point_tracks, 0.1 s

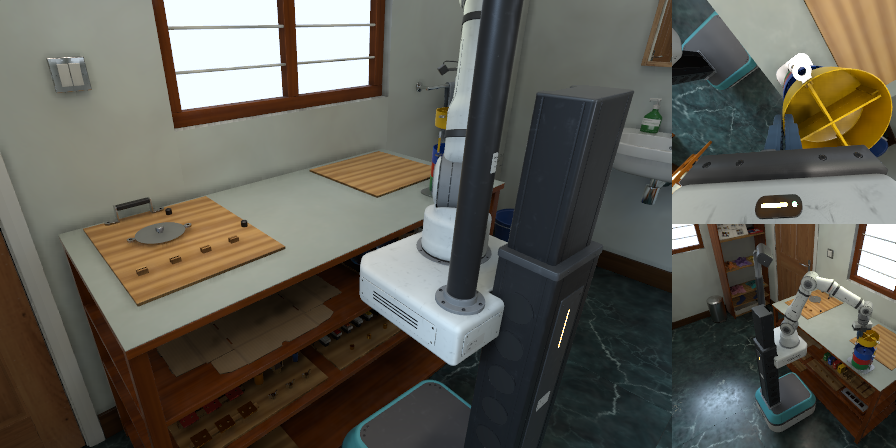R 401 -328 1299, 1 90 43, -16 -42 89, 3. Base. Camera 541, -1 -90 -43
0: (469.3, 76.6, 1.247)
1: (465.9, 118.1, 1.288)
2: (462.7, 116.6, 1.309)
base: (0.000, 0.000, 0.000)

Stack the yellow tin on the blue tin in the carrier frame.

0: (468.9, 83.6, 1.254)
1: (465.1, 124.5, 1.298)
2: (462.4, 123.0, 1.316)
